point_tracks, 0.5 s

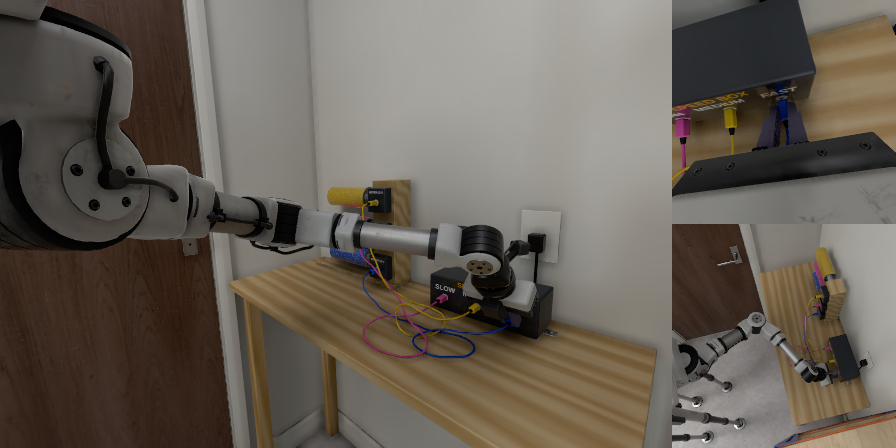R 351 189 605, 53 66 53, 66 8 -75, 12. Base. Camera 345, -4 -99 -16
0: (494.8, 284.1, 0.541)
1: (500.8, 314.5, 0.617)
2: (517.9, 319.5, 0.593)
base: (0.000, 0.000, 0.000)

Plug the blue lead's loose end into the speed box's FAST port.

0: (497.2, 283.2, 0.550)
1: (506.4, 313.6, 0.622)
2: (517.1, 316.6, 0.607)
